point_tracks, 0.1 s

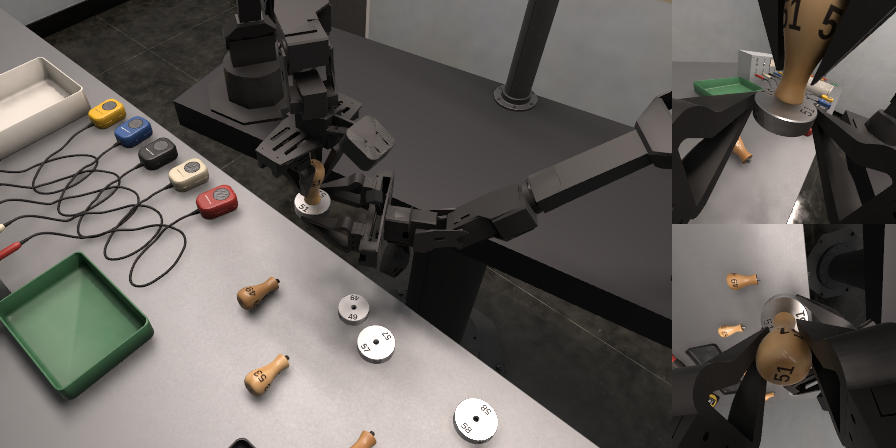R -32 -52 749, 0 67 74, 64 -57 51, 26. L -30 -25 781, -98 -15 15, 21 -75 63, 51. Camera 756, -1 -65 -76
0: (307.7, 111.6, 0.660)
1: (299.7, 193.7, 0.737)
2: (322.4, 175.5, 0.761)
10: (398.4, 218.1, 0.763)
11: (319.2, 187.6, 0.804)
12: (307.3, 224.4, 0.759)

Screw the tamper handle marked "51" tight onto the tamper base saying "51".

0: (307.5, 111.6, 0.660)
1: (298.5, 188.3, 0.744)
2: (323.0, 180.8, 0.754)
10: (398.4, 218.0, 0.763)
11: (318.3, 190.2, 0.800)
12: (308.2, 221.5, 0.762)
